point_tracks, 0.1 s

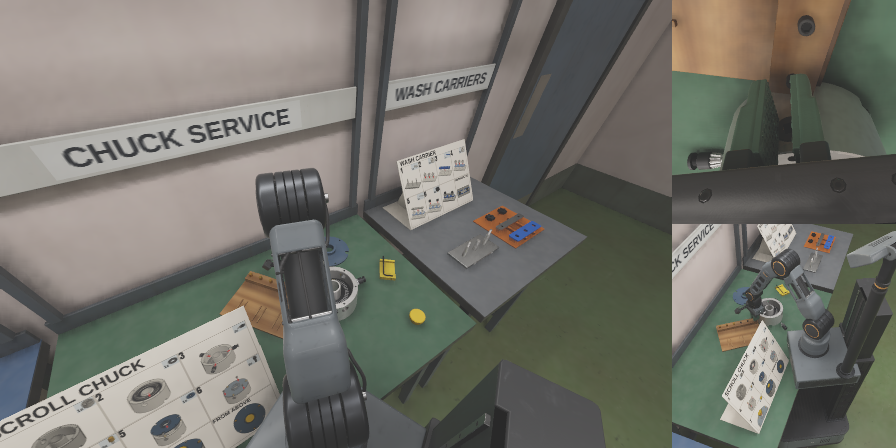R -110 208 840, 1 76 65, 2 -65 76, 13. Base. Head -59 41. Camera 765, 0 -76 -65
0: (296.9, 263.2, 0.762)
1: (300.1, 292.0, 0.828)
2: (301.3, 283.4, 0.853)
base: (0.000, 0.000, 0.000)
head: (-1.035, 0.713)

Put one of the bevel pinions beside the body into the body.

0: (297.4, 263.1, 0.762)
1: (300.5, 292.0, 0.828)
2: (301.7, 283.4, 0.853)
base: (0.000, 0.000, -0.001)
